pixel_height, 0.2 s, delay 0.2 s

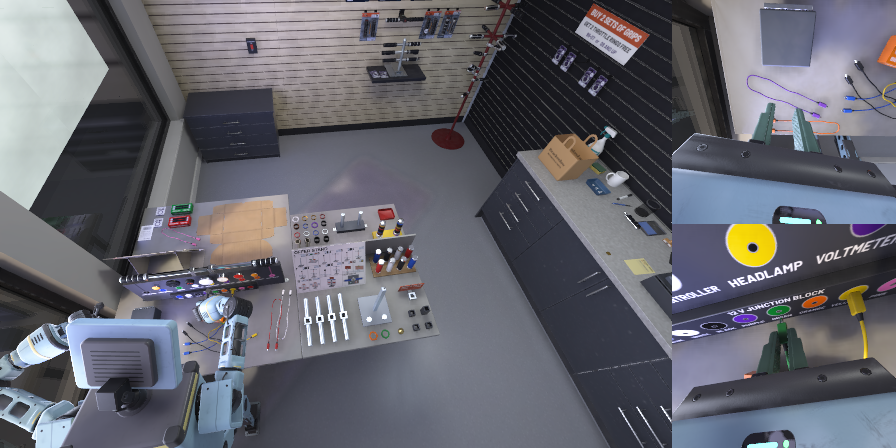R -643 1592 562, -10 78 61, 99 0 15, 12. L -982 1396 334, 0 100 8, 100 0 -3, 26. Base. Camera 1642, 3 82 57, 100 -3 0

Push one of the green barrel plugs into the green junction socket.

R214295051500500500488 L115330246 B500500500
